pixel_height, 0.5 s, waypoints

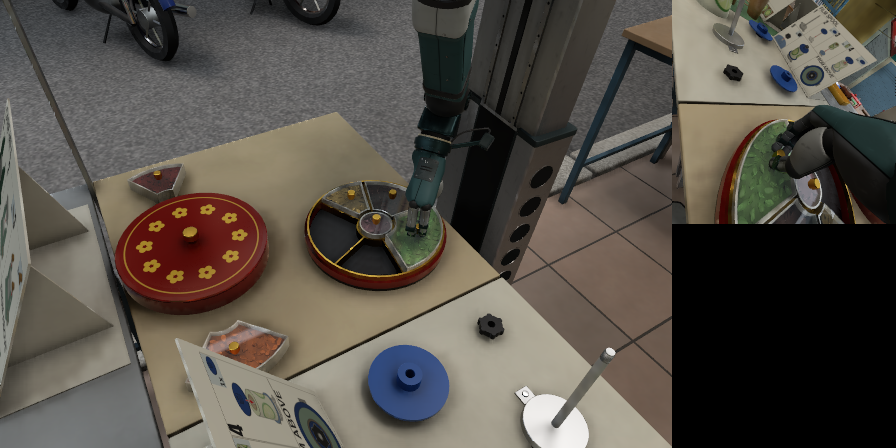R 160 640 643, 0 100 -2, -43 -2 -90, 7, tips 15 35 125, 24 56 125, 7 58 125. Base. Camera 701, 0 70 71, 100 -1 0

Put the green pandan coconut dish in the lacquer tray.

R419227055500500500498t500499500i500501500m500500500
